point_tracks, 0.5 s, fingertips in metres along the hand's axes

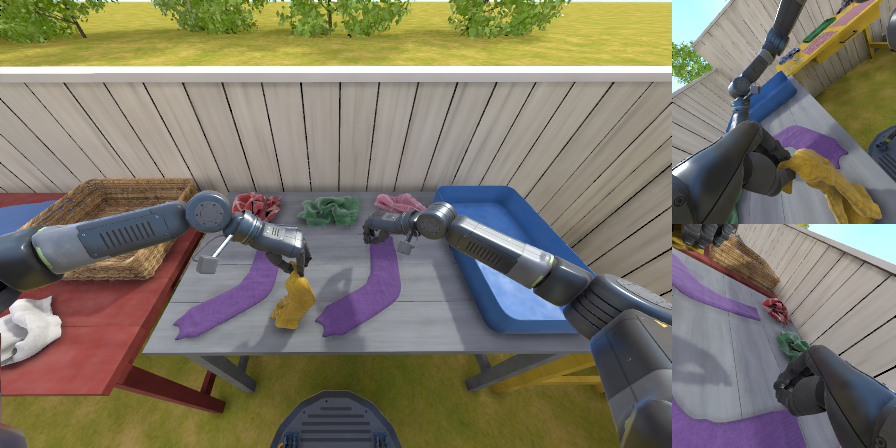R 103 50 683, -19 58 79, -76 -60 25, 0, tips 14 43 123, 22 51 126, 4 50 126, -13 51 122, -27 53 110. L -87 106 514, 18 69 70, -98 14 11, 0, tips 16 -35 124, 21 -52 126, 2 -48 126, -12 -47 122, -27 -49 109. Base. Head 0 43. Camera 1387, 0 -70 -71
0: (383.0, 215.7, 0.588)
1: (371.5, 241.4, 0.681)
2: (366.2, 237.4, 0.686)
3 thumb: (0.014, 0.043, 0.123)
4 index: (0.022, 0.051, 0.126)
5 middle: (0.004, 0.050, 0.126)
6 ring: (-0.013, 0.051, 0.122)
7 little: (-0.027, 0.053, 0.110)
10: (278.7, 235.3, 0.429)
11: (293.0, 269.8, 0.515)
12: (301.4, 268.7, 0.513)
13 thumb: (0.016, -0.035, 0.124)
14 index: (0.021, -0.052, 0.126)
15 middle: (0.002, -0.048, 0.126)
16 ring: (-0.012, -0.047, 0.122)
17 little: (-0.027, -0.049, 0.109)
base: (0.000, 0.000, 0.000)
head: (-0.001, 0.751)

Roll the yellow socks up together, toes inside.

0: (383.1, 215.7, 0.588)
1: (371.5, 241.4, 0.681)
2: (366.2, 237.3, 0.686)
3 thumb: (0.015, 0.045, 0.123)
4 index: (0.021, 0.048, 0.125)
5 middle: (0.004, 0.050, 0.125)
10: (298.1, 236.0, 0.495)
11: (305.6, 266.4, 0.581)
12: (313.2, 265.7, 0.580)
13 thumb: (0.020, -0.070, 0.107)
14 index: (0.019, -0.029, 0.116)
15 middle: (0.005, -0.037, 0.120)
16 ring: (-0.012, -0.048, 0.122)
17 little: (-0.028, -0.050, 0.109)
